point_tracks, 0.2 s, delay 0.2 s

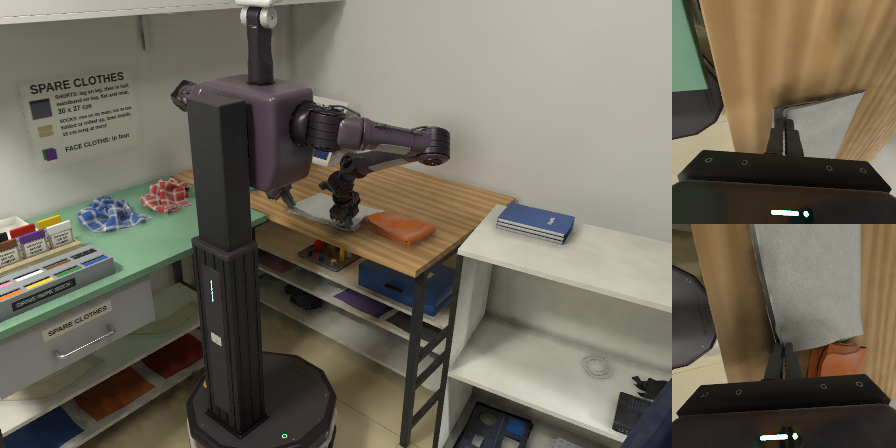R 43 -1 1918, 14 60 79, 58 -69 43, 4. L -164 -72 2056, 40 70 59, 58 -69 43, 3. Base. Camera 1661, 2 -90 -43
0: (343.1, 200.5, 1.823)
1: (345.5, 225.0, 1.913)
2: (349.5, 220.2, 1.923)
10: (275.2, 179.0, 1.985)
11: (292.2, 201.2, 2.061)
12: (288.4, 205.5, 2.051)
base: (0.000, 0.000, 0.000)

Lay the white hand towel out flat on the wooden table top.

0: (342.9, 201.2, 1.824)
1: (345.2, 225.8, 1.913)
2: (349.6, 220.5, 1.924)
10: (275.0, 179.7, 1.985)
11: (292.2, 201.8, 2.061)
12: (288.4, 206.0, 2.051)
